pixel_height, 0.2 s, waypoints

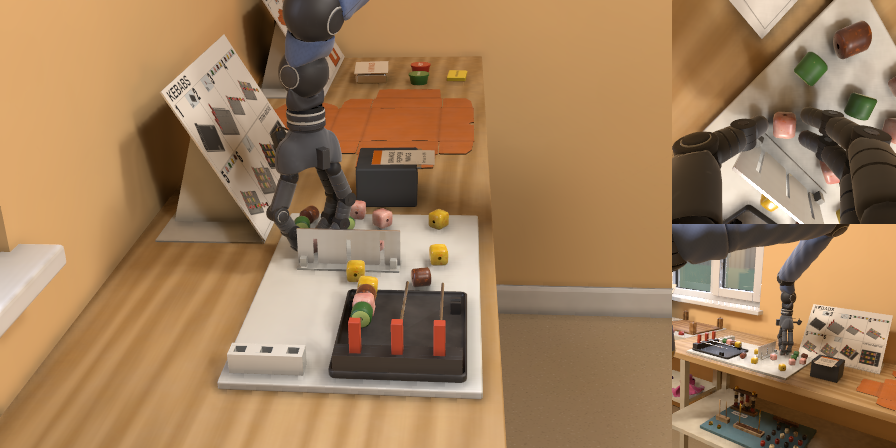R -64 607 1353, -1 100 -1, 80 1 60, 36, tips 0 -30 176, 15 28 178, -15 29 178. Base. Camera 651, -2 40 92, 100 4 0

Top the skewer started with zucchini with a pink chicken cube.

R311233041500500500497t500500501i500499500m500498499
